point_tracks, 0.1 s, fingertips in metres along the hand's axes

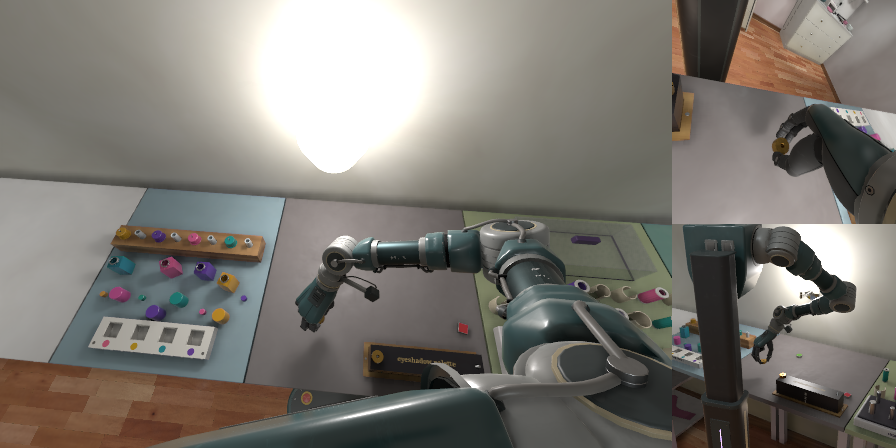R -42 246 728, 1 52 85, -65 65 -39, 20, tips 15 30 124, 23 65 125, 6 65 125, -9 41 57, -21 41 52. Base. Camera 822, 0 -52 -85
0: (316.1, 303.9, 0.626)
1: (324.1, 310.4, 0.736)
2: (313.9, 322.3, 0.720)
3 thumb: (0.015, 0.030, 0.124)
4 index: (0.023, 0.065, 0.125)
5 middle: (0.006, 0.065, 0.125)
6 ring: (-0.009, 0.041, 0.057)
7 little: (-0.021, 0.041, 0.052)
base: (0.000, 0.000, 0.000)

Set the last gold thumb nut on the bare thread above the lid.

0: (331.5, 298.8, 0.593)
1: (334.8, 308.5, 0.701)
2: (329.8, 317.5, 0.689)
3 thumb: (0.016, 0.043, 0.120)
4 index: (0.023, 0.059, 0.124)
5 middle: (0.006, 0.060, 0.123)
6 ring: (-0.010, 0.042, 0.056)
